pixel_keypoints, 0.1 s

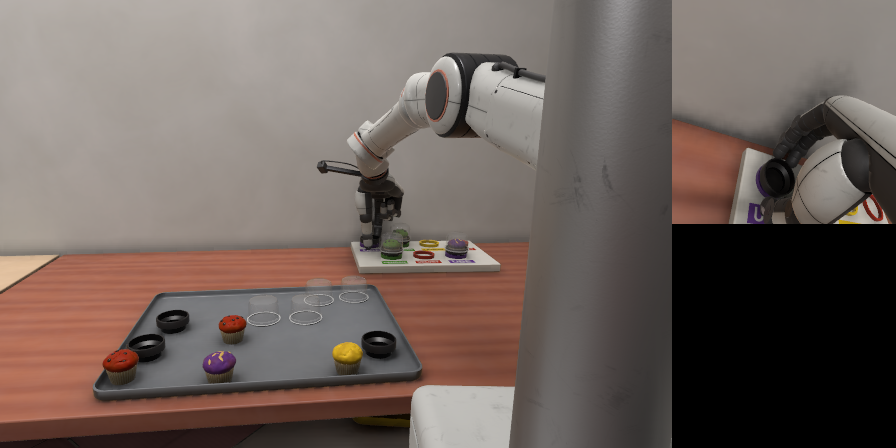R 90 32 1191, 2 95 32, 23 -31 92, 53, tips 21 28 176, 34 103 178, 9 101 178, -14 60 82, -31 59 74. Base. Camera 1143, 0 -97 -22

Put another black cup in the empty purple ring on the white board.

R534446498531521495536506501t501499500i500499500m500499500r500500500l501499500 B500500500
